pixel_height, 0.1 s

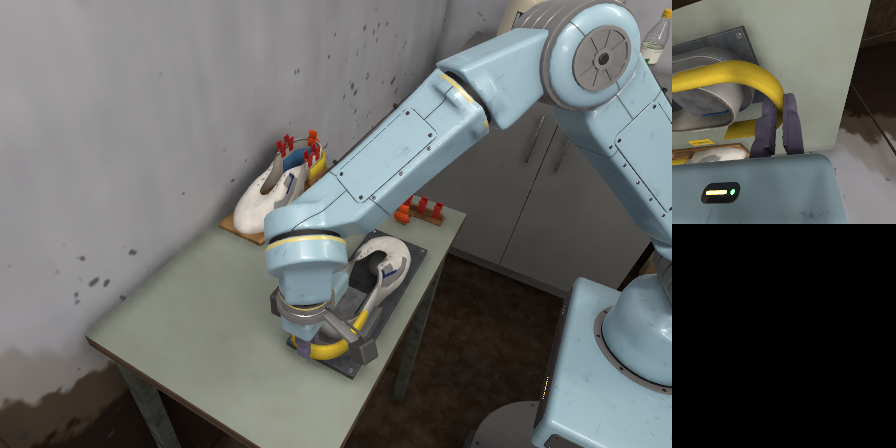R -14 539 352, 1 100 0, -48 0 -88, 8. Camera 638, 3 67 74, 100 -5 0

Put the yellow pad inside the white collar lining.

R312342082500500500497
